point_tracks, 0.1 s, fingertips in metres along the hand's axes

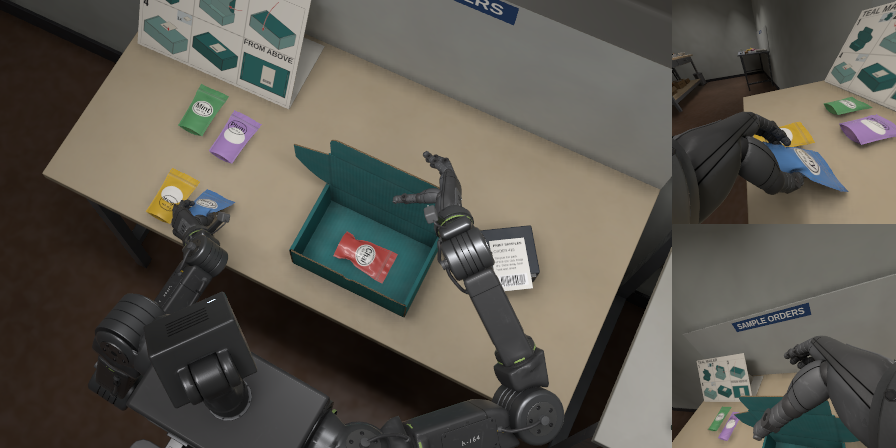R 136 -80 1569, -70 -26 66, 57 -76 30, 81, tips 13 -10 103, 18 89 104, 3 90 105, -11 90 102, -24 88 86. L -302 -27 1996, 24 -23 94, 89 44 -13, 38, tips 13 -14 105, 20 -64 105, 5 -66 105, -8 -34 54, -18 -33 49. Base. Camera 1927, -3 -34 -94
0: (468.0, 193.8, 1.490)
1: (397.0, 199.0, 1.554)
2: (428.4, 155.7, 1.584)
3 thumb: (0.013, -0.010, 0.103)
4 index: (0.018, 0.089, 0.104)
5 middle: (0.003, 0.090, 0.105)
6 ring: (-0.011, 0.090, 0.102)
7 little: (-0.024, 0.088, 0.086)
10: (176.7, 223.0, 1.883)
11: (210.4, 216.4, 1.992)
12: (187.4, 204.9, 2.000)
13 thumb: (0.013, -0.014, 0.105)
14 index: (0.020, -0.064, 0.105)
15 middle: (0.005, -0.066, 0.105)
16 ring: (-0.008, -0.034, 0.054)
17 little: (-0.018, -0.033, 0.049)
base: (0.000, 0.000, 0.000)

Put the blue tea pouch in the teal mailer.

0: (467.9, 193.8, 1.490)
1: (396.9, 199.0, 1.554)
2: (428.3, 155.7, 1.584)
10: (176.6, 211.3, 1.829)
11: (215.5, 205.9, 1.933)
12: (194.7, 191.2, 1.942)
13 thumb: (0.013, -0.015, 0.104)
14 index: (0.020, -0.065, 0.105)
16 ring: (-0.008, -0.034, 0.055)
17 little: (-0.018, -0.033, 0.050)
